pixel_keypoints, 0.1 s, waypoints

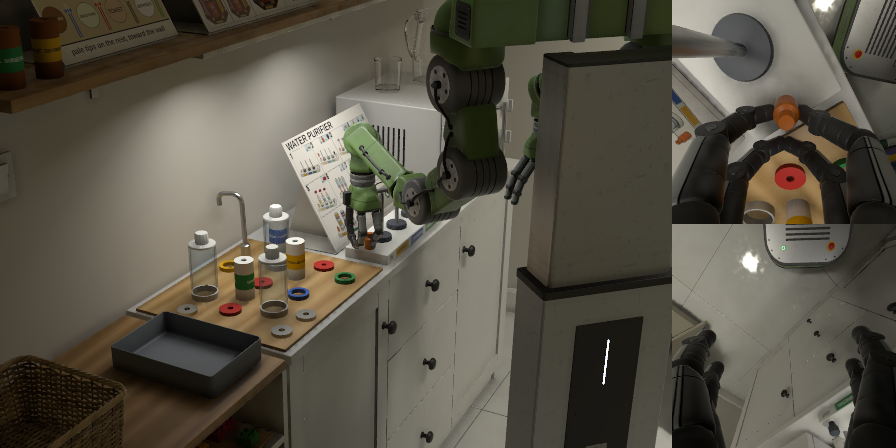R 480 -71 2231, 0 93 38, -96 11 -25, 126, tips 18 -74 147, 18 74 147, -18 74 147, -18 -74 147. L 63 42 2282, 1 92 39, 42 35 -84, 16, tips 19 18 145, 18 -15 144, -18 -3 145, -18 5 145. Base. Camera 1749, -1 -93 -38

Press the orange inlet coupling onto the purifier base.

R705380501729449501673458501 L525464503528537505524531500t500463478i500547464m500546458r500455460 B500500500
